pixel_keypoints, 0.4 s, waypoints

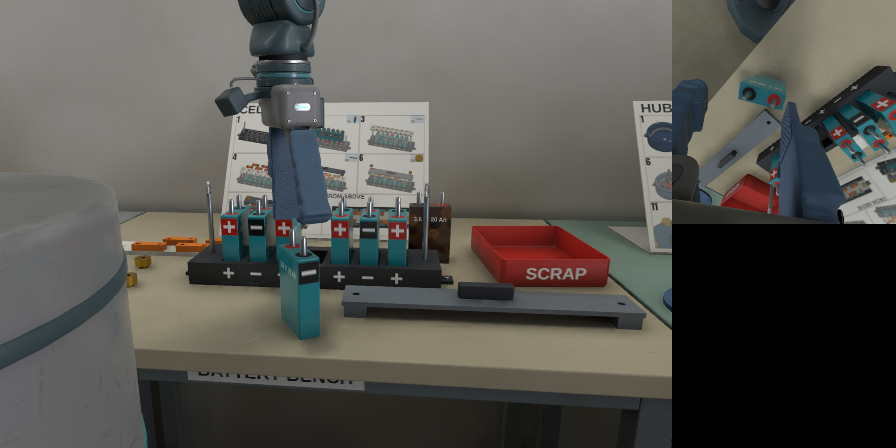R -60 -18 625, 0 97 24, -40 -22 89, 83. Base. Camera 1079, -1 -97 -25

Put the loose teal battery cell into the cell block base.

R451406525468565527441531522 B500500500
